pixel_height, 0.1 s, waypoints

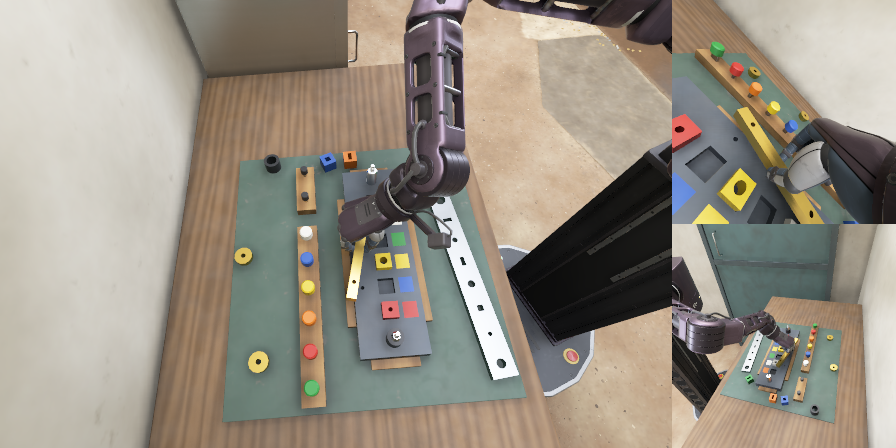R 21 541 237, 0 100 1, -99 0 -15, 4, tips 18 28 104, 13 51 105, 5 38 53, -8 36 47, -18 35 43. Base. Camera 599, -3 89 46, 100 3 0

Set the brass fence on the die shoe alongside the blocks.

R359247054501496500496t501520492i503482492m500500500r500499500l500500500 B500500500
